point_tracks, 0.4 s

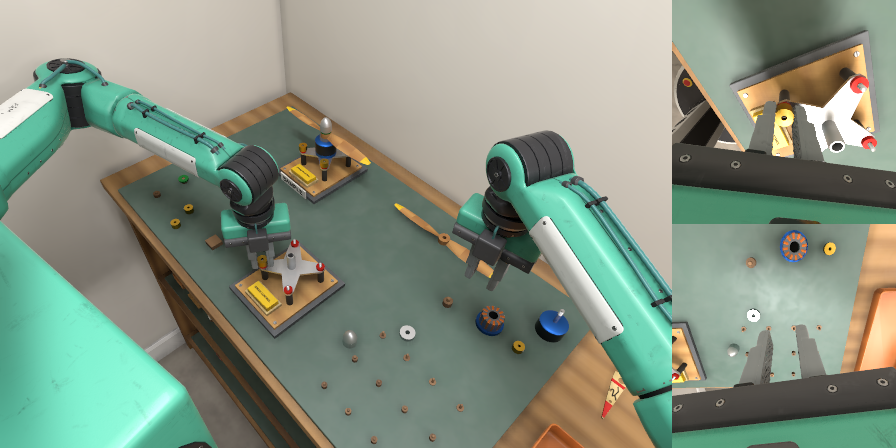R 215 75 682, -2 67 74, 78 47 -41, 25. L -136 66 857, -2 67 74, 98 -13 14, 18. Base. Camera 769, 1 -67 -74
0: (505.1, 218.3, 0.593)
1: (468.1, 266.3, 0.691)
2: (495.8, 282.0, 0.673)
10: (253.9, 214.3, 0.768)
11: (271.4, 257.5, 0.860)
12: (251.0, 260.3, 0.855)
base: (0.000, 0.000, 0.000)

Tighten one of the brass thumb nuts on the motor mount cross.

0: (504.8, 218.2, 0.593)
1: (468.0, 266.2, 0.691)
2: (495.7, 281.8, 0.673)
10: (253.3, 214.0, 0.768)
11: (264.7, 261.4, 0.853)
12: (257.4, 255.6, 0.862)
